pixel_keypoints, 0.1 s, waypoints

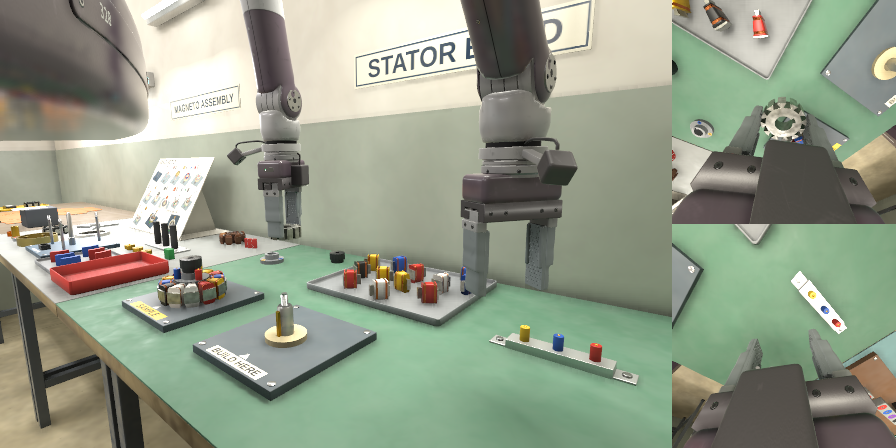R 198 65 460, 3 99 17, 98 -6 20, 68. L -95 6 736, 2 98 17, -35 17 -92, 59. Base. Camera 259, -2 -99 -17

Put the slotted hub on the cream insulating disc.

R673427499634587500701577500 L445406448436513458459504441 B500500500
